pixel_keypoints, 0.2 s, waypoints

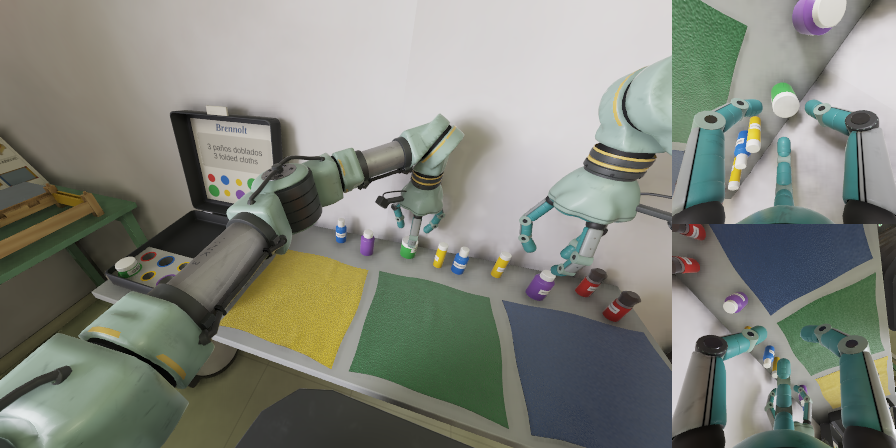R 361 51 428, 0 81 59, -98 12 -16, 45, tips 0 -31 147, 27 15 147, -27 15 147. L 189 17 632, 6 69 72, -67 -51 54, 55, tips 0 36 147, 31 -18 147, -31 -18 147. Base. Head 20 36. Camera 476, 0 -81 -59

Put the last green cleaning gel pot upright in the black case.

R757450500730540500698548500t500500500i500500500m500500500 L584453502562498505589523498t500500500i500500500m500500500
